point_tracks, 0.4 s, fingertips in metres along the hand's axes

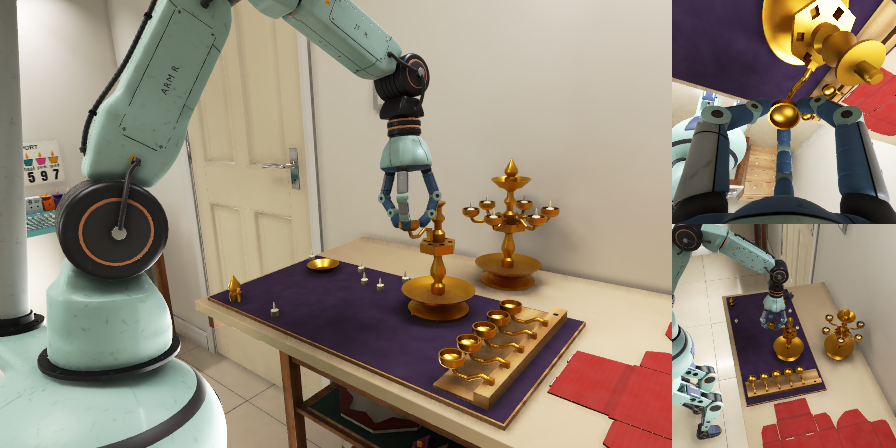R 131 -6 819, 6 100 5, 67 0 -74, 34, tips 0 -25 145, 22 12 146, -21 12 145. Base. Camera 418, -6 -97 -25
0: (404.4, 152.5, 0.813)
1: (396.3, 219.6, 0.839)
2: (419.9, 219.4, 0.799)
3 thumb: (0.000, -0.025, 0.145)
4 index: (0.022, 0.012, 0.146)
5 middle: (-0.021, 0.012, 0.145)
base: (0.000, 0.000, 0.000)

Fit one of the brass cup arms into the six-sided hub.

0: (402.5, 155.8, 0.812)
1: (398.7, 222.5, 0.837)
2: (415.1, 222.8, 0.807)
3 thumb: (0.000, -0.021, 0.144)
4 index: (0.015, 0.009, 0.144)
5 middle: (-0.016, 0.009, 0.143)
